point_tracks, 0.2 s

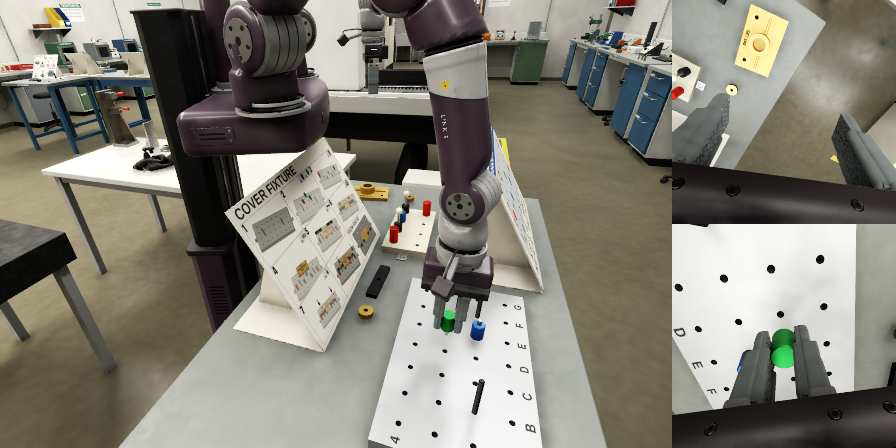R 183 156 589, 3 86 50, -94 -15 30, 21. L 108 -419 1107, 3 87 49, -1 -49 87, 94. Base. Camera 521, -4 -87 -49
0: (457.8, 259.1, 0.528)
1: (460.3, 321.9, 0.583)
2: (434.4, 316.2, 0.595)
10: (371.2, 42.3, 1.048)
11: (368.7, 83.1, 1.157)
12: (372.2, 89.2, 1.058)
base: (0.000, 0.000, 0.000)

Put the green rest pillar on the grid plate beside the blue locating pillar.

0: (457.1, 271.6, 0.535)
1: (453.8, 331.6, 0.592)
2: (441.0, 328.8, 0.598)
10: (371.3, 42.3, 1.048)
11: (368.8, 83.2, 1.157)
12: (372.3, 89.3, 1.058)
